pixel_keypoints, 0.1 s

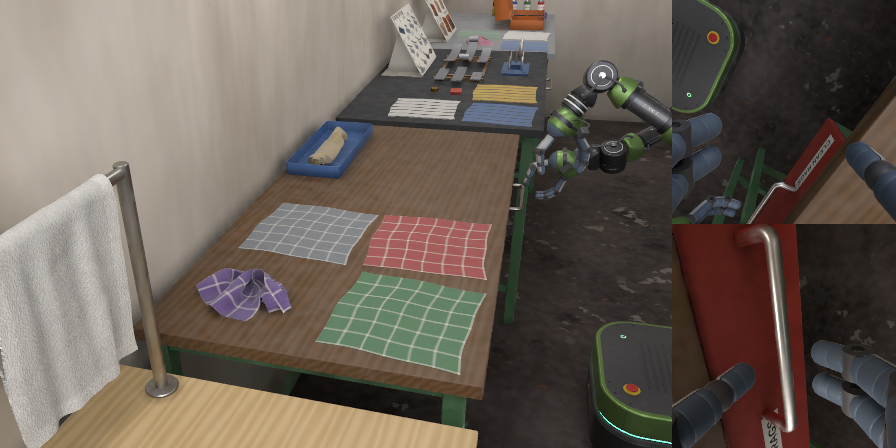R 595 -109 1960, -63 58 51, 72 69 11, 36, tips 0 -27 145, 12 26 147, -12 26 146. L 565 -143 1645, 3 90 44, -99 9 -12, 80, tips 0 49 145, 12 -48 146, -12 -48 146. Base. Camera 1585, -3 -89 -45

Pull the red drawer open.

R724412504684438503699460504t500500500i500500500m500500500 L728346500704416500739412500t500500500i500500500m500500500 B500500500
